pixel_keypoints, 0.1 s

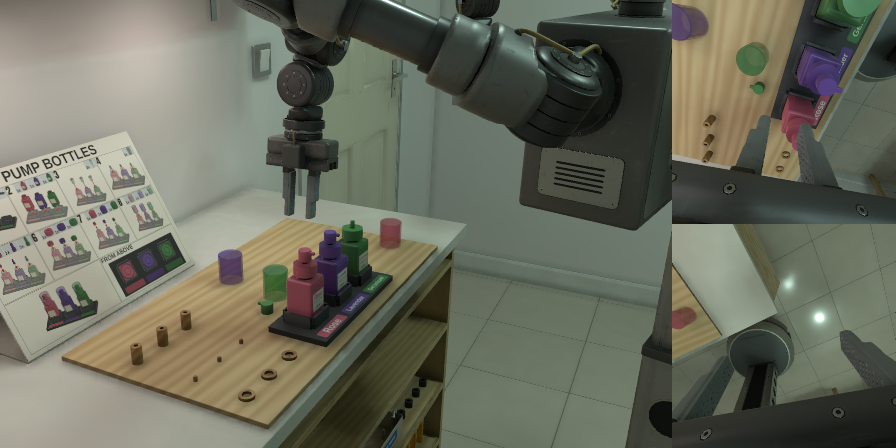R 308 -292 1596, 0 93 36, 64 -27 72, 110. L -61 -24 1178, -6 97 24, 92 14 -36, 29. Base. Camera 595, 0 -93 -36

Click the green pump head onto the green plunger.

R636228500 L452383501467489509439490491 B500500500
